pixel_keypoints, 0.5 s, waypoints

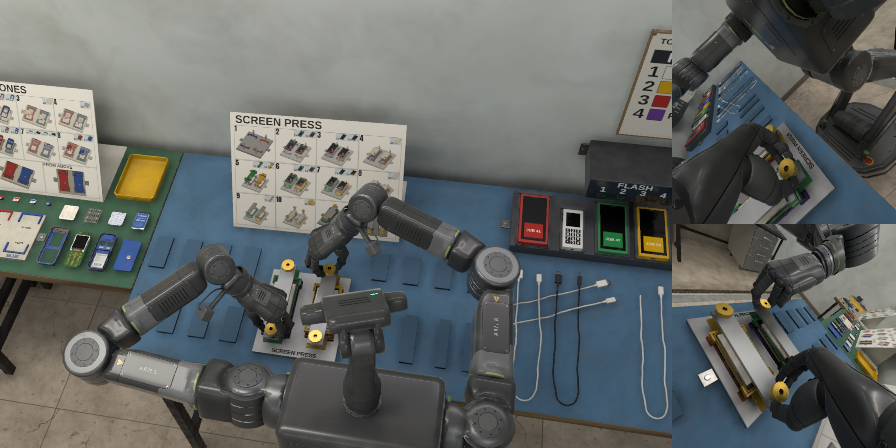R -16 102 1834, 6 57 82, -97 24 -10, 23, tips 16 26 124, 24 65 125, 7 64 125, -10 42 56, -22 42 51. L -143 232 1754, 6 57 82, -94 -25 24, 23, tips 17 -26 125, 24 -64 126, 6 -65 125, -10 -43 56, -22 -42 51. Base. Camera 1635, -6 -57 -82

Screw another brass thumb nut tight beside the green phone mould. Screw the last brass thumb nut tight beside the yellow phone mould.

R488523500498563500486568501t500507498i499497500m500498499r500500500l501500500 L428616500429653499441658501t499491498i500505499m500503499r500501500l501500500 B500500500
